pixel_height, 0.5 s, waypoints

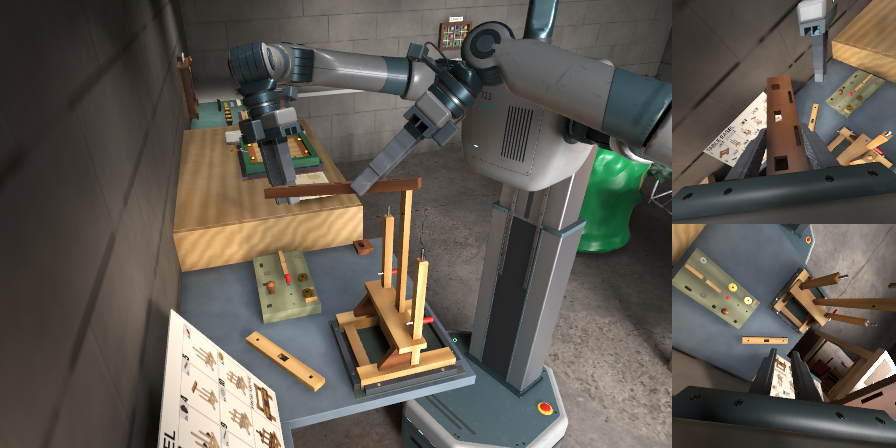R -108 399 793, 20 94 -27, 70 -33 -63, 26. L 39 304 648, -69 72 -7, 26 33 91, 60. Base. Camera 759, -1 50 86, 100 3 0

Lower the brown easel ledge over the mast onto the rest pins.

R284233196510430522500 L396168463522566491490 B500500500
